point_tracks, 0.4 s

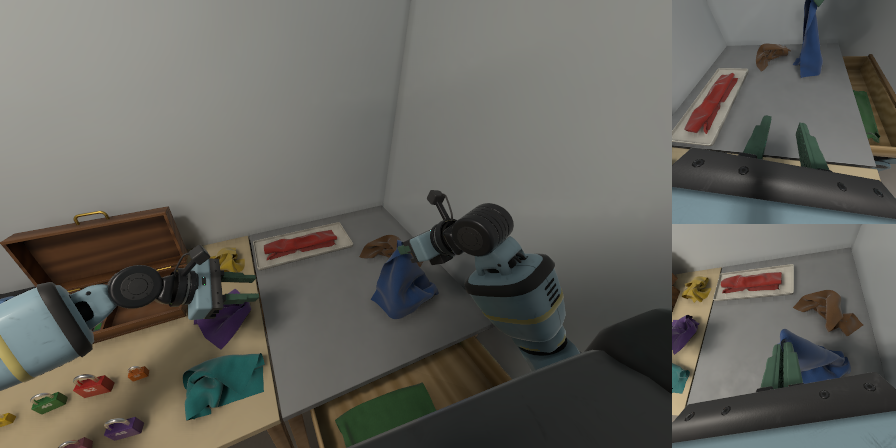R 166 60 603, -36 25 90, 85 -31 43, 3. L -192 144 565, 72 18 67, 34 76 -56, 36. Base. Head -17 37. Camera 1457, 0 -80 -60
0: (441.2, 238.4, 0.495)
1: (400.7, 249.5, 0.598)
2: (407.5, 246.2, 0.607)
10: (191.0, 286.4, 0.484)
11: (251.6, 298.5, 0.549)
12: (247.9, 276.1, 0.580)
base: (0.000, 0.000, 0.000)
head: (-0.300, 0.650)

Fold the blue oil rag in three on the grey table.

0: (423.7, 222.4, 0.476)
1: (382.7, 231.4, 0.580)
2: (390.2, 228.2, 0.590)
10: (191.0, 286.4, 0.484)
11: (251.6, 298.5, 0.549)
12: (247.9, 276.2, 0.580)
